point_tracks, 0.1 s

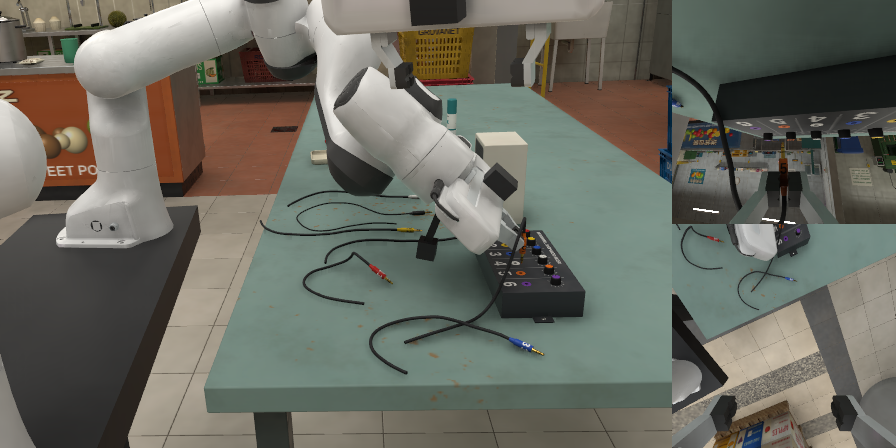R 94 -117 487, 14 88 45, 89 8 -44, 80. L 227 16 817, 75 67 4, 28 -36 89, 6. Camera 407, -4 -93 -36
0: (448.1, -106.3, 0.433)
1: (396.8, 71.2, 0.509)
2: (525.9, 67.2, 0.465)
10: (443.3, 172.7, 0.813)
11: (513.0, 231.6, 0.829)
12: (512.4, 239.4, 0.806)

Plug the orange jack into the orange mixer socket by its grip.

0: (447.9, -106.4, 0.433)
1: (396.7, 71.2, 0.509)
2: (525.8, 67.2, 0.465)
10: (443.3, 171.8, 0.812)
11: (513.0, 231.7, 0.826)
12: (512.5, 237.6, 0.808)
